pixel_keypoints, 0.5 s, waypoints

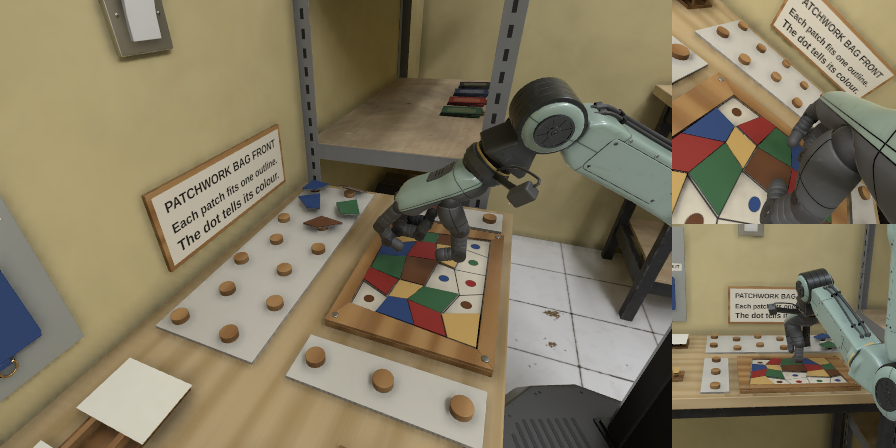R 133 49 579, 3 83 56, -92 -19 34, 30, tips 22 22 129, 22 90 131, 8 53 89, -13 49 80. Base. Camera 384, -4 -85 -53

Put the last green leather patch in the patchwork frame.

R589439491599543491565533494t500498505i499505506m500500500r500500500 B500500500
